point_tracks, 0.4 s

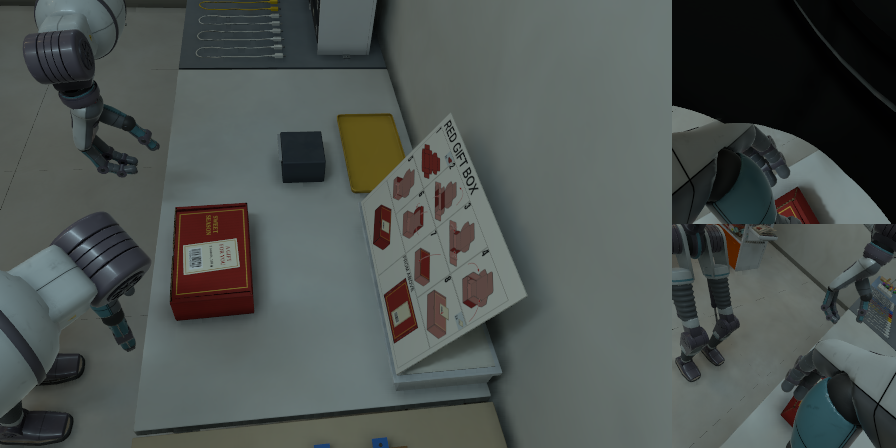R -337 141 783, -1 75 66, -42 -61 68, 87, tips 21 4 153, 30 112 155, 6 112 155. L -406 -146 1027, 62 40 68, 77 -49 -42, 49, tips 21 -23 153, 30 -93 154, 6 -93 154. Base. Camera 953, 8 -63 -77
0: (97.7, 259.0, 0.703)
1: (125.4, 338.4, 0.747)
2: (116.8, 288.6, 0.819)
3: (0.021, 0.004, 0.153)
4: (0.030, 0.112, 0.155)
5: (0.006, 0.112, 0.155)
10: (82.0, 121.2, 0.946)
11: (148.3, 143.0, 1.012)
12: (128.1, 161.3, 1.042)
13: (0.021, -0.023, 0.153)
14: (0.030, -0.093, 0.154)
15: (0.006, -0.093, 0.154)
base: (0.000, 0.000, 0.000)

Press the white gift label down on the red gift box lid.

done
